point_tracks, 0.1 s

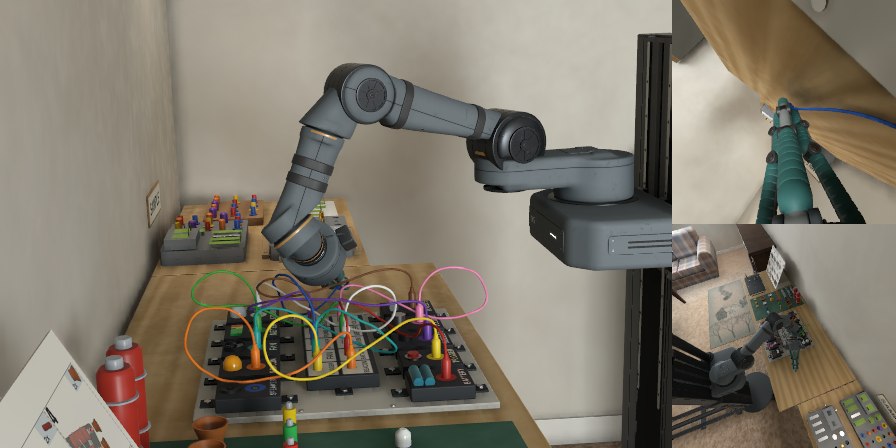R 4 103 1790, 25 32 91, -11 95 -30, 15. Camera 515, -3 -98 -21
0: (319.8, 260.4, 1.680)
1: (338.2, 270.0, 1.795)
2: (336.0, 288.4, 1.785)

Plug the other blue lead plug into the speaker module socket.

0: (318.0, 231.4, 1.665)
1: (336.6, 250.7, 1.775)
2: (335.1, 261.1, 1.768)
